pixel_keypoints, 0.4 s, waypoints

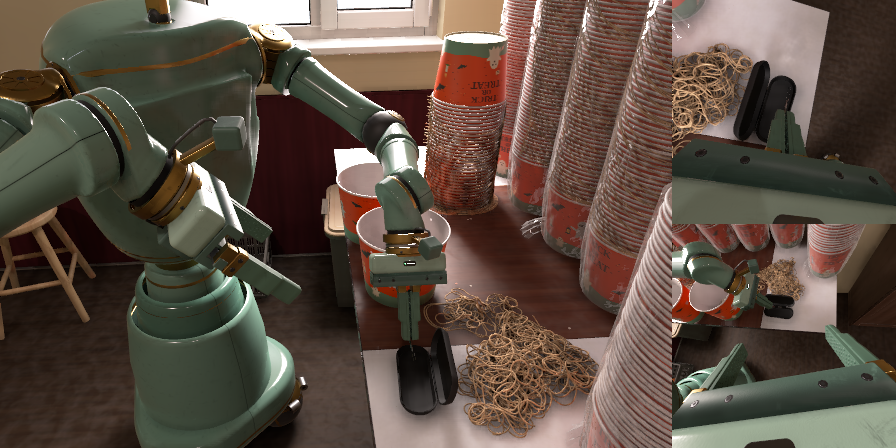R -70 36 538, 64 51 57, 34 48 -81, 110. L 113 165 766, 4 100 1, -100 5 -4, 2. Camera 632, -2 -86 -52

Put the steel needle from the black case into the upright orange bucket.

R344460500422504503452604496 L568415569570524574579522579
